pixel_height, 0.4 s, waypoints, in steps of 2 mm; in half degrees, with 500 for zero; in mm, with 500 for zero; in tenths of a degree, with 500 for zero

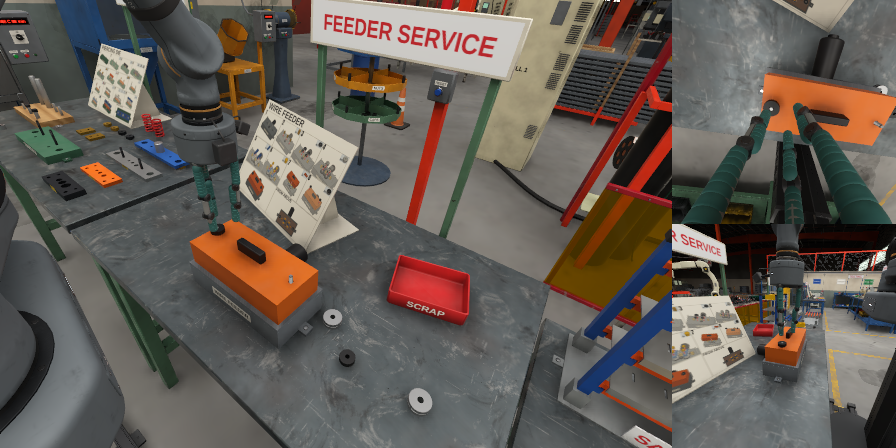R -208 391 531, 0 100 0, 97 0 26, 42. Base. Camera 1385, 4 60 80, 100 -7 0

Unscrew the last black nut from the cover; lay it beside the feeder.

R213217489500523500500 B500500500
